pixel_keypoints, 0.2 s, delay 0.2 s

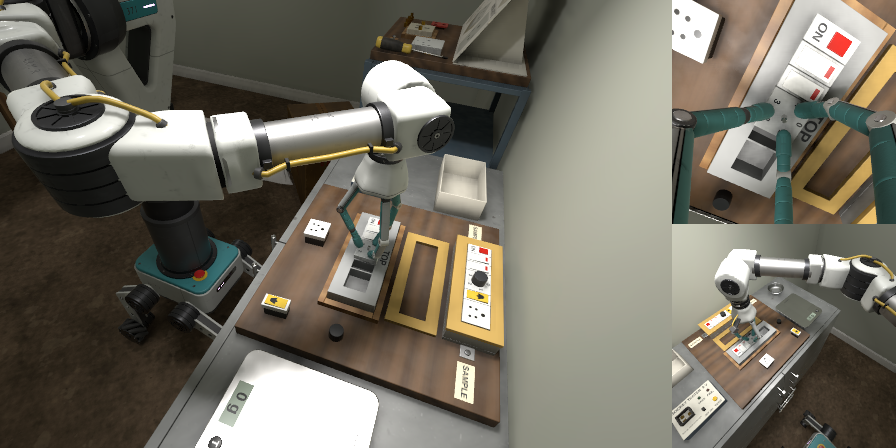R 63 41 668, -6 72 69, 94 27 -20, 22, tips 0 -17 199, 15 9 199, -15 8 199. Camera 560, 6 -72 -69

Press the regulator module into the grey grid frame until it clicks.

R539451479512518485547533478t500486501i511505502m488508502
